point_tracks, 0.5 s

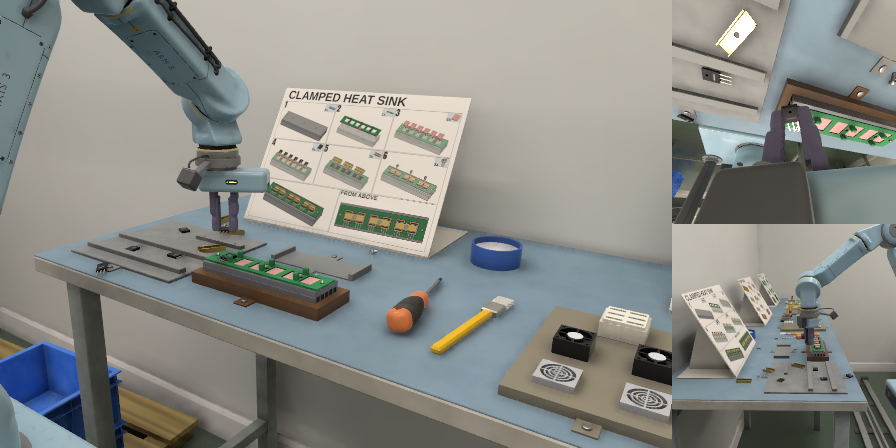R -183 -2 922, -1 97 24, 100 2 -4, 15. Base. Camera 335, 2 -96 -28
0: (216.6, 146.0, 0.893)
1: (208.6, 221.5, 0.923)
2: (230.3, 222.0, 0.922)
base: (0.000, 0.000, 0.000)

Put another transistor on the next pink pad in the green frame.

0: (233.7, 154.7, 0.831)
1: (229.0, 232.9, 0.873)
2: (244.2, 236.5, 0.858)
